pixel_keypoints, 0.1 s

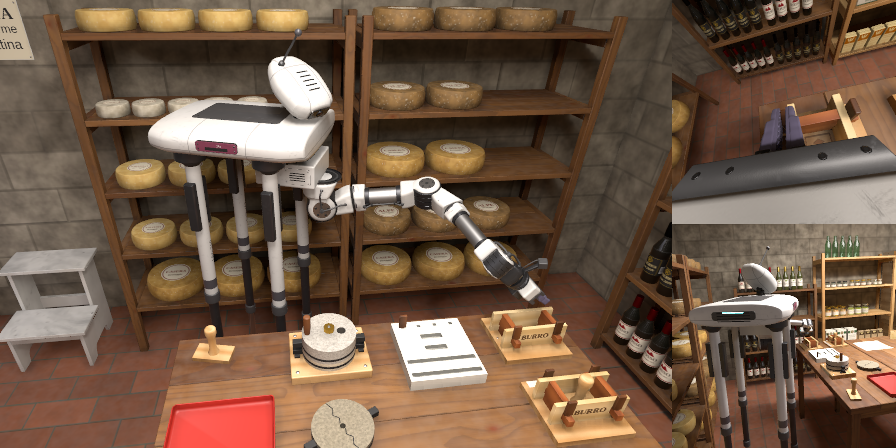R 624 225 1309, 76 50 41, 14 50 -86, 7. Base. Camera 951, 1 -87 -50

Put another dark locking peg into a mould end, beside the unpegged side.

R681587503702611500705617506 B500500500
